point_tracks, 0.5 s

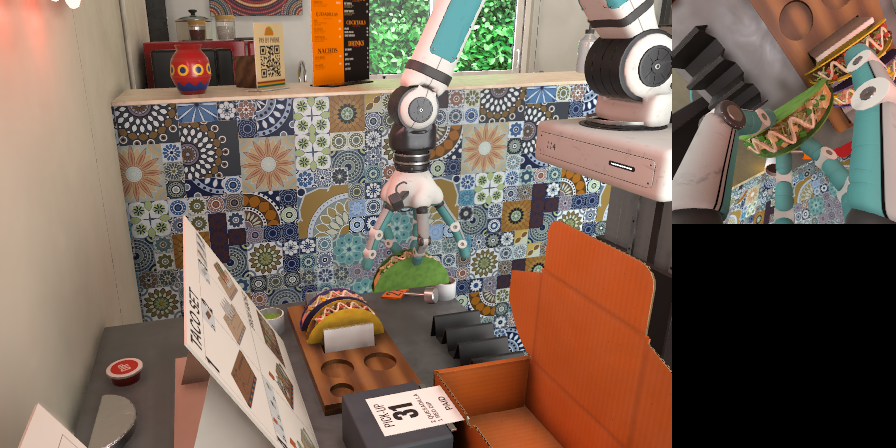R 132 49 992, 3 95 30, -25 -29 93, 36, tips 0 -27 147, 89 -29 145, 15 21 146, -15 21 147, -89 -29 145. Base. Camera 1360, -2 -95 -32
0: (410.7, 184.7, 0.956)
1: (415.7, 256.3, 0.966)
2: (403.9, 245.7, 1.018)
3: (0.000, -0.027, 0.147)
4: (0.089, -0.029, 0.145)
5: (0.015, 0.021, 0.146)
6: (-0.015, 0.021, 0.147)
7: (-0.089, -0.029, 0.145)
base: (0.000, 0.000, 0.000)

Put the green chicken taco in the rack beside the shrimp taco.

0: (344.9, 178.8, 1.014)
1: (349.0, 245.2, 1.028)
2: (343.1, 238.6, 1.067)
3: (0.000, -0.019, 0.144)
5: (0.014, 0.016, 0.145)
6: (-0.013, 0.015, 0.144)
